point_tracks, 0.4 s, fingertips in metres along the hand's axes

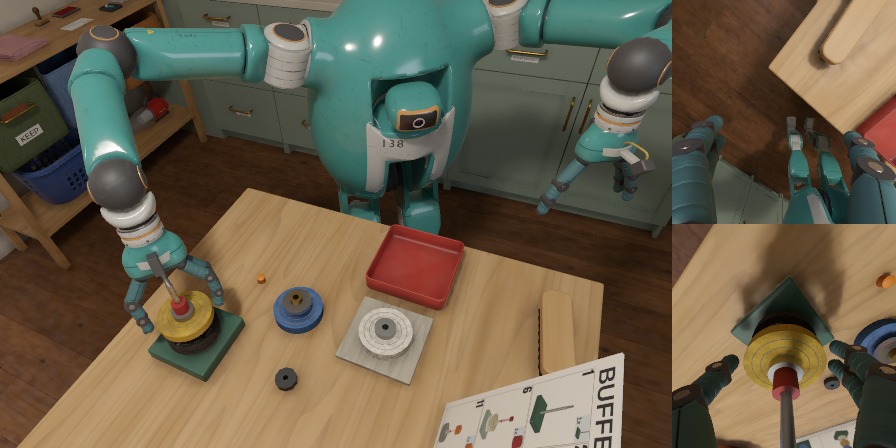R -253 140 739, 20 83 53, 88 -38 27, 99, tips 0 -59 145, 12 57 146, -12 57 147. L 421 -45 762, 8 71 70, -97 21 -10, 126, tips 0 75 145, 12 -74 147, -12 -74 147. Base. Camera 690, -8 -70 -71
0: (151.3, 250.0, 0.675)
1: (145.2, 324.1, 0.722)
2: (215.9, 292.8, 0.755)
3 thumb: (0.000, -0.059, 0.145)
4 index: (0.012, 0.057, 0.146)
5 middle: (-0.012, 0.057, 0.147)
10: (608.0, 137.2, 0.678)
11: (543.4, 205.5, 0.755)
12: (622.7, 188.1, 0.769)
13 thumb: (0.000, 0.075, 0.145)
14 index: (0.012, -0.074, 0.147)
15 middle: (-0.012, -0.074, 0.147)
base: (0.000, 0.000, 0.000)

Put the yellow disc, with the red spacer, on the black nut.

0: (151.5, 250.3, 0.676)
1: (152.7, 321.2, 0.726)
2: (209.2, 296.1, 0.752)
3 thumb: (0.000, -0.044, 0.145)
4 index: (0.012, 0.045, 0.146)
5 middle: (-0.012, 0.045, 0.147)
10: (608.0, 137.2, 0.678)
11: (543.4, 205.4, 0.755)
12: (622.7, 188.1, 0.769)
